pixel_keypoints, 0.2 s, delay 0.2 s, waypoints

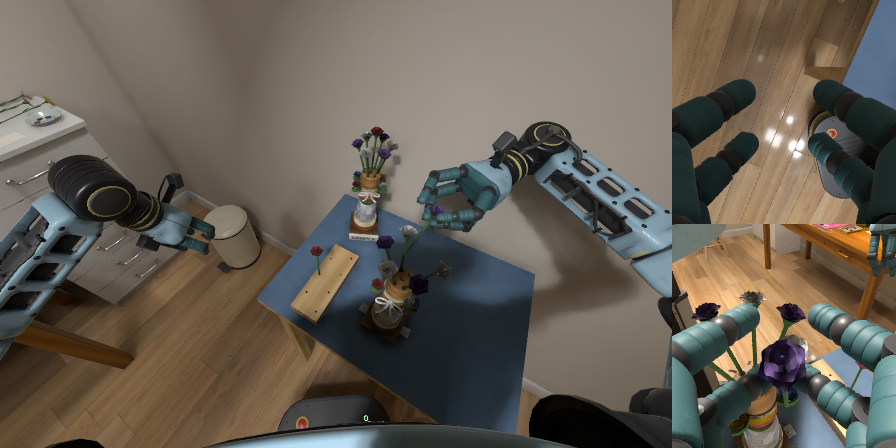R 158 -18 401, -86 51 -11, -48 -70 54, 27, tips 18 -21 131, 19 22 131, -19 8 128, -19 -9 128. L -297 35 523, 6 37 93, 98 14 -12, 32, tips 19 24 131, 19 -24 131, -19 -24 131, -19 24 131. Base. Camera 650, 0 -63 -78

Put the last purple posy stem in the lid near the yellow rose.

R657449469612523452592496446t500500500i500500500m500497499r500503499 L318492500372527500348520501t500501500i500499500m500500500r500500500 B500500500
